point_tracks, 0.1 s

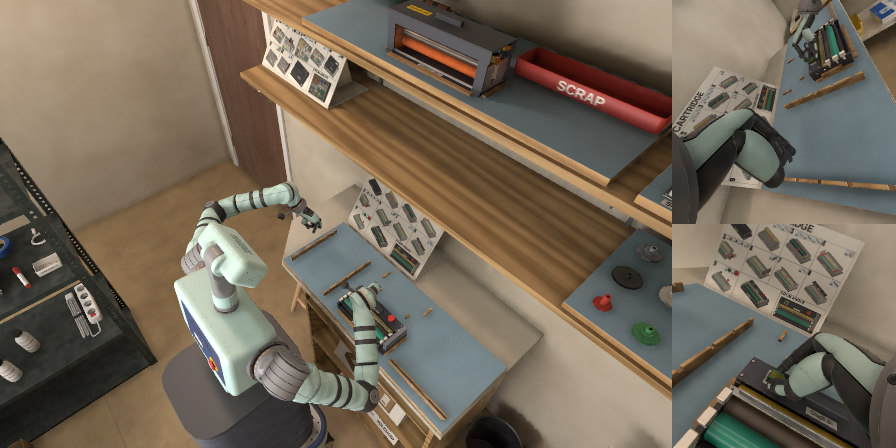R 112 257 1578, -24 35 90, 78 -48 40, 4, tips 14 27 105, 13 49 106, 6 38 54. L -90 27 1686, 3 67 74, -96 -18 20, 0, tips 18 -37 68, 14 -40 105, 5 -36 63. Base. Camera 1418, -3 -67 -74
0: (375.8, 284.9, 1.470)
1: (362.7, 293.7, 1.574)
2: (367.5, 290.3, 1.583)
3: (0.014, 0.027, 0.105)
4: (0.013, 0.049, 0.106)
5: (0.006, 0.038, 0.054)
10: (310.1, 208.9, 1.597)
11: (310.0, 229.4, 1.688)
12: (314.7, 230.3, 1.684)
13: (0.018, -0.037, 0.068)
14: (0.014, -0.040, 0.105)
15: (0.005, -0.036, 0.063)
base: (0.000, 0.000, 0.000)

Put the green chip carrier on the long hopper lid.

0: (375.8, 285.0, 1.471)
1: (362.8, 293.9, 1.575)
2: (367.5, 290.6, 1.584)
3: (0.013, 0.026, 0.105)
10: (313.0, 212.9, 1.589)
11: (313.3, 233.4, 1.679)
12: (318.2, 234.0, 1.676)
